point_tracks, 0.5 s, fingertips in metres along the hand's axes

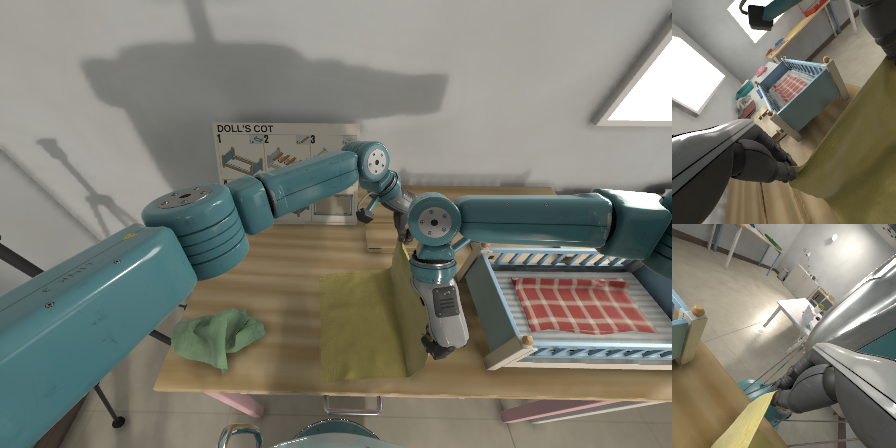R 163 196 451, 0 66 75, 14 74 -66, 0, tips 16 42 125, 21 51 126, 6 46 125. L 152 30 597, 0 66 75, -100 0 0, 0, tips 15 -45 125, 22 -52 126, 5 -48 126. Base. Head 0 49. Camera 1419, 0 -66 -75
0: (455.1, 308.5, 0.361)
1: (428.7, 332.3, 0.457)
2: (433.1, 344.4, 0.444)
3 thumb: (0.016, 0.042, 0.125)
4 index: (0.021, 0.051, 0.126)
5 middle: (0.006, 0.046, 0.125)
10: (414.8, 197.1, 0.507)
11: (398.3, 236.3, 0.597)
12: (407.2, 236.3, 0.597)
13 thumb: (0.015, -0.045, 0.125)
14 index: (0.022, -0.052, 0.126)
15 middle: (0.005, -0.048, 0.126)
base: (0.000, 0.000, 0.000)
head: (-0.001, 0.849)

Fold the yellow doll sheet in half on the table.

0: (459.4, 311.1, 0.368)
1: (432.6, 333.8, 0.464)
2: (437.2, 346.1, 0.451)
3 thumb: (0.018, 0.072, 0.110)
4 index: (0.019, 0.030, 0.116)
5 middle: (0.005, 0.037, 0.119)
10: (418.4, 200.3, 0.513)
11: (401.6, 238.6, 0.604)
12: (410.4, 238.5, 0.604)
13 thumb: (0.020, -0.084, 0.104)
14 index: (0.018, -0.024, 0.112)
15 middle: (0.006, -0.034, 0.117)
